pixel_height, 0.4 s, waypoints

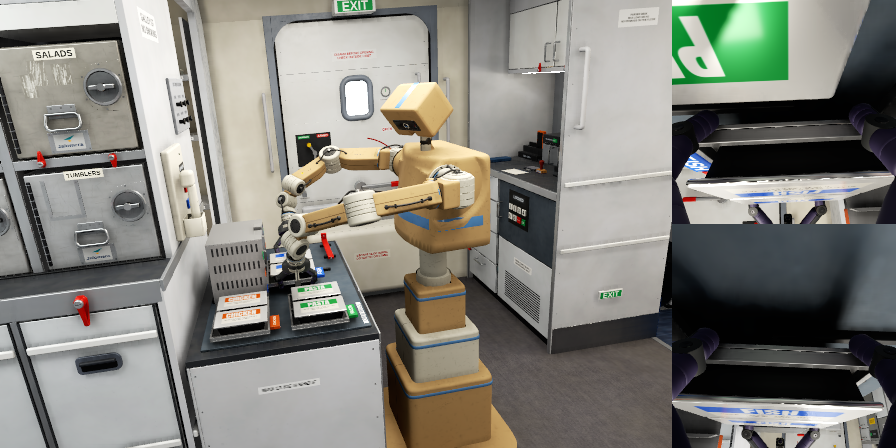R -222 655 1702, 7 83 -55, 99 1 13, 90, tips 0 -53 146, 0 53 147. L -186 658 1460, -10 82 56, -99 -1 -16, 90, tips 0 54 147, 0 -53 146. Base. Camera 713, -2 30 95, 100 8 0

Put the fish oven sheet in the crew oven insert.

R287256062499527506499t500500501i500499501 L291283059500473505498t500500500i500502501 B500500500
